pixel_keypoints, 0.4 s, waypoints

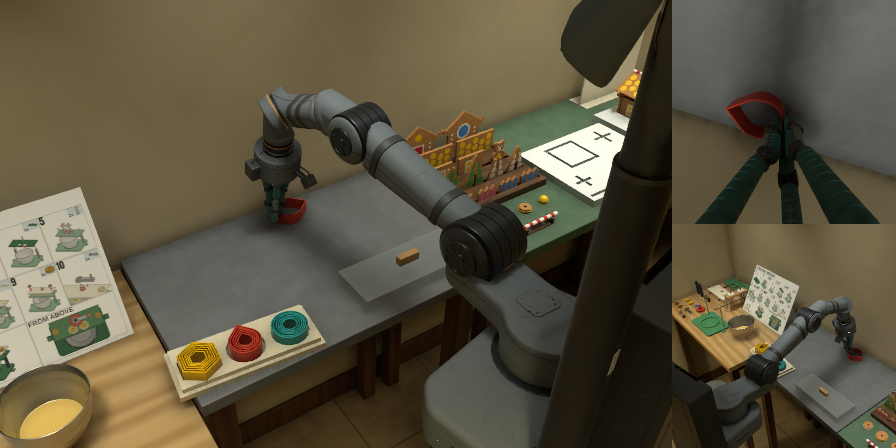R -141 -25 1546, -10 68 73, 9 74 -67, 6. Base. Camera 944, -2 -79 -61

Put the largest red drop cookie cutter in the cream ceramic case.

R443453460441505461441516464 B500500500
